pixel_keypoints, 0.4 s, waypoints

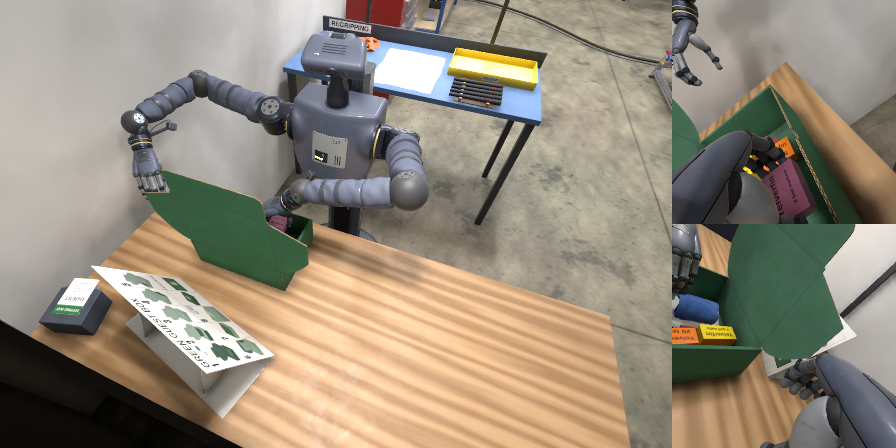R -563 -109 1084, 6 78 63, 37 57 -74, 64, tips 15 8 124, 21 86 125, 4 86 125, -13 87 122, -28 89 109. L -194 -10 1125, -4 64 77, 93 30 -20, 55, tips 15 -10 124, 21 -81 126, 4 -80 125, -13 -80 122, -28 -76 109. Base. Camera 962, 2 -65 -76

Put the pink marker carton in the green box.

R313399500t500500500i500500500m500500500r500500500 L440478553451516550436508547t500487499i500507500m500505499r500503500l500500500 B500500500
